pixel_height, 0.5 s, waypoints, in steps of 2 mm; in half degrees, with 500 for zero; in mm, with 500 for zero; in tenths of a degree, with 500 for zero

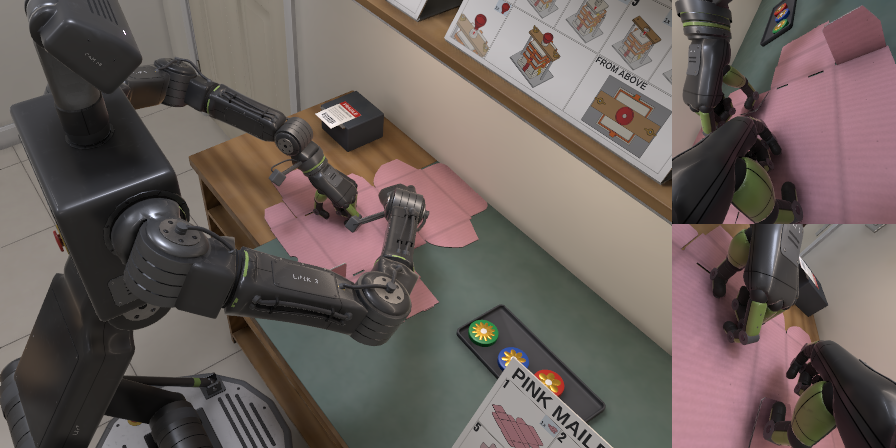R 123 1074 1047, 20 96 19, -22 -14 97, 19, tips 20 24 105, 17 73 107, 6 44 74, -10 40 66, -21 39 60. L -7 1094 1068, 2 100 0, -88 2 48, 22, tips 17 -21 106, 16 -73 107, 6 -44 74, -10 -40 66, -21 -39 59. Base. Camera 1893, -1 72 70, 100 1 0

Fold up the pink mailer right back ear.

R401221418500500500503t497496502i500500500m500500500l500500500 L335225393501499503507t501501501i497488505m500500499l500500500 B500500500
